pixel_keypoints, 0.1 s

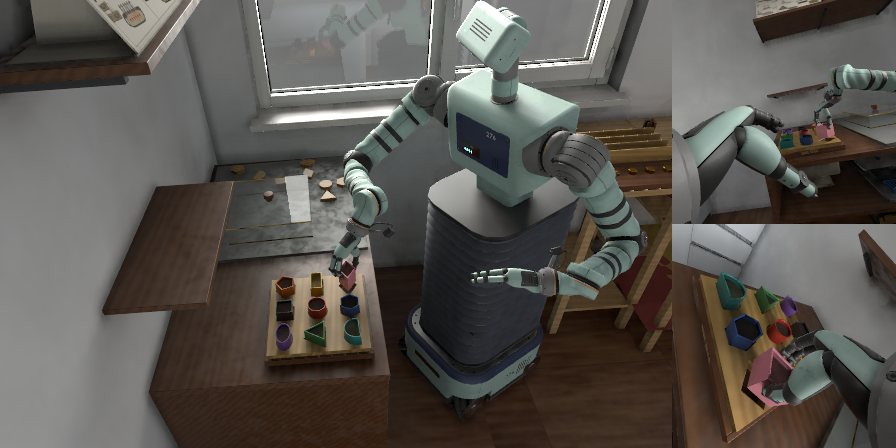R 28 128 1287, 5 78 63, -80 41 -43, 33, tips 14 14 104, 20 60 105, 5 60 105. L 368 134 1139, -59 20 78, 81 17 56, 81, tips 13 10 103, 18 -89 104, 3 -90 105. Base. Camera 1005, -6 -77 -63

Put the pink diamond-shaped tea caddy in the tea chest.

R507524506515568503503578508t502525493i499487497m500488496 L696572500 B500500500
